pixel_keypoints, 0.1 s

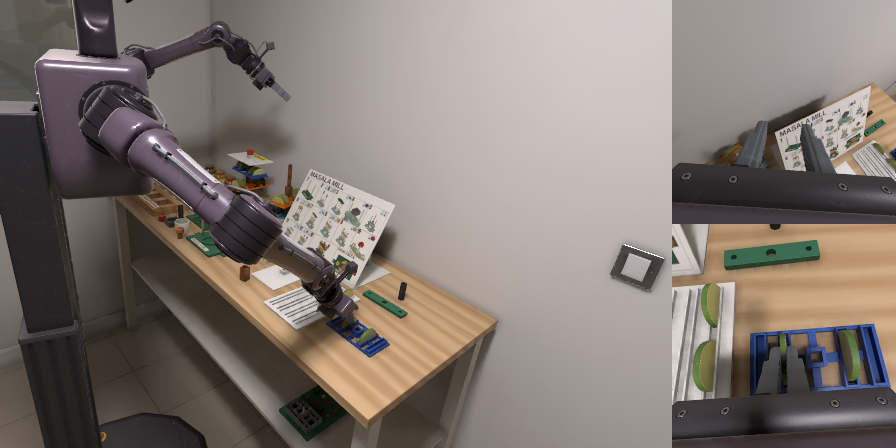R 33 253 1141, 36 59 72, 69 35 -64, 6. L -174 -444 1454, 70 58 41, 18 41 -89, 37. Base. Camera 721, 10 -91 -40

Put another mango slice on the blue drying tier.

R495608500507633503515643497 L423271500450310500449307500 B500500500
